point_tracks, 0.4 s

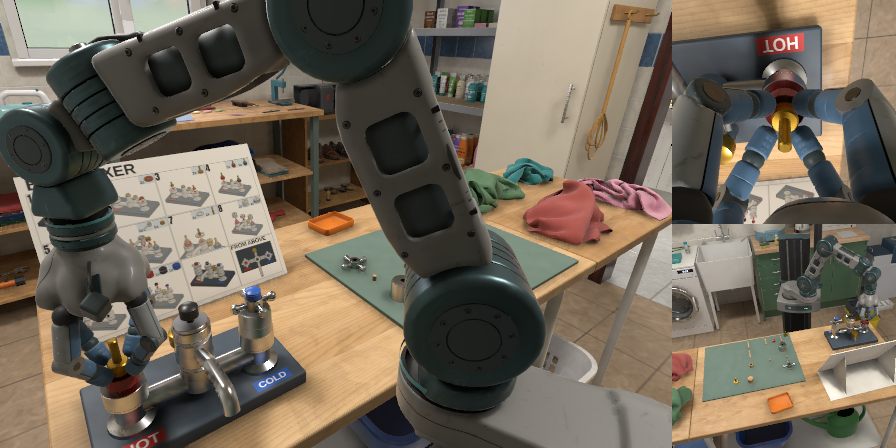R -262 160 487, -2 91 41, -97 -12 22, 25, tips 0 -23 157, 23 0 157, 0 22 156, -23 0 157. Base. Camera 478, 2 -91 -41
0: (93.7, 270.5, 0.438)
1: (132.6, 360.8, 0.482)
2: (100.3, 353.5, 0.492)
3: (0.000, -0.023, 0.157)
4: (0.023, 0.000, 0.157)
5: (0.000, 0.022, 0.156)
6: (-0.023, 0.000, 0.157)
base: (0.000, 0.000, 0.000)

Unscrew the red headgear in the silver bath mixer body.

0: (93.1, 270.3, 0.438)
1: (112.9, 371.5, 0.466)
2: (118.9, 343.6, 0.509)
3: (0.000, -0.025, 0.158)
4: (0.025, 0.000, 0.157)
5: (0.000, 0.024, 0.157)
6: (-0.025, 0.000, 0.157)
